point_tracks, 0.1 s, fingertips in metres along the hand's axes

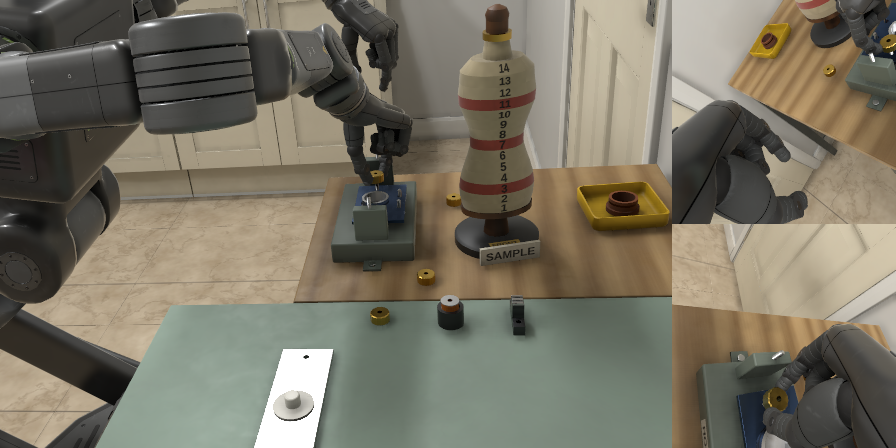R 57 -75 1053, 10 87 48, 70 -41 59, 8, tips 16 31 124, 15 63 125, 7 45 63, -11 43 56, -22 42 51. L 58 -236 1206, 10 87 48, -80 -22 56, 18, tips 15 -24 125, 16 -70 126, 6 -44 74, -10 -41 66, -22 -39 60. Base. Camera 518, -10 -87 -48
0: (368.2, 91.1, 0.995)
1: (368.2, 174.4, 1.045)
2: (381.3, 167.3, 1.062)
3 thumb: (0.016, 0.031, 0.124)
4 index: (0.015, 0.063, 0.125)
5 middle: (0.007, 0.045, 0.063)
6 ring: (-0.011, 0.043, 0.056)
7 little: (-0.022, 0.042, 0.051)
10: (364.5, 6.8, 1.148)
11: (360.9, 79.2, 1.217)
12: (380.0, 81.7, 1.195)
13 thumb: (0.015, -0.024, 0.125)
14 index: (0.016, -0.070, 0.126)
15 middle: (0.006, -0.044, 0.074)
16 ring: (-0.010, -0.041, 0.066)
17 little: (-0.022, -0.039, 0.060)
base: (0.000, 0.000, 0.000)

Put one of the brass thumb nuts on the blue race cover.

0: (368.9, 96.8, 0.999)
1: (370.7, 178.4, 1.051)
2: (379.9, 173.3, 1.063)
3 thumb: (0.017, 0.042, 0.121)
4 index: (0.017, 0.052, 0.121)
5 middle: (0.006, 0.045, 0.063)
6 ring: (-0.010, 0.042, 0.056)
7 little: (-0.021, 0.041, 0.051)
10: (364.7, 6.8, 1.148)
11: (361.1, 79.2, 1.217)
12: (380.1, 81.7, 1.195)
14 index: (0.015, -0.070, 0.126)
17 little: (-0.021, -0.039, 0.060)
base: (0.000, 0.000, 0.001)
